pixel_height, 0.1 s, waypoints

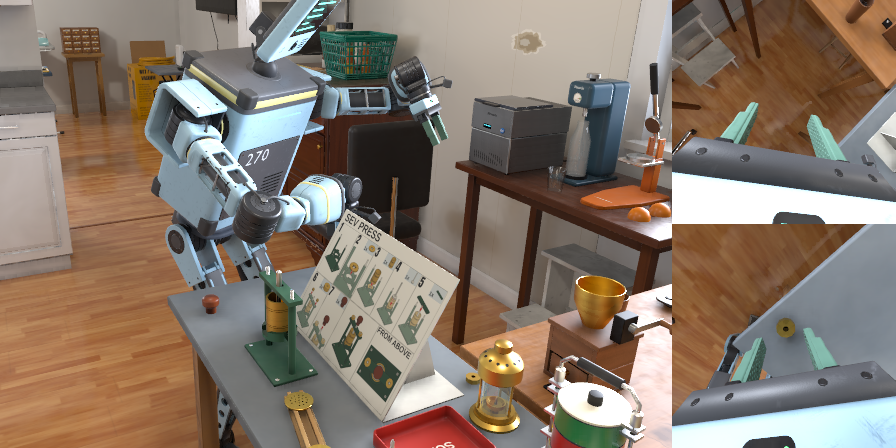R 35 717 1611, 0 100 -1, 3 -1 -100, 54. L 309 419 1822, 44 87 -22, -45 0 -89, 70. Base. Camera 765, 1 35 94, 100 -2 0

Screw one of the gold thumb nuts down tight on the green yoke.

R343266030 L438137347 B500500500
